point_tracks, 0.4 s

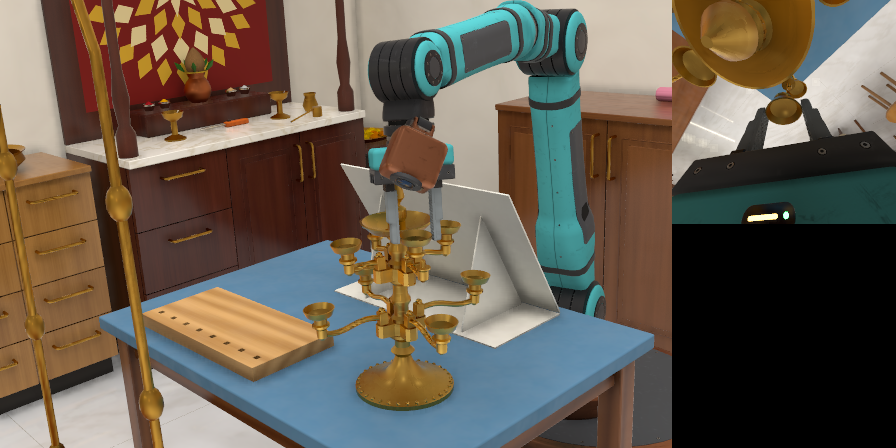R 111 13 1168, 7 99 14, 99 -9 10, 47. Base. Camera 642, -7 -95 -29
0: (409.1, 145.8, 1.152)
1: (390.8, 234.2, 1.165)
2: (437.8, 229.9, 1.171)
base: (0.000, 0.000, 0.000)

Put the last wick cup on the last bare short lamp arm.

0: (417.0, 149.7, 1.164)
1: (402.1, 236.7, 1.178)
2: (441.6, 233.3, 1.183)
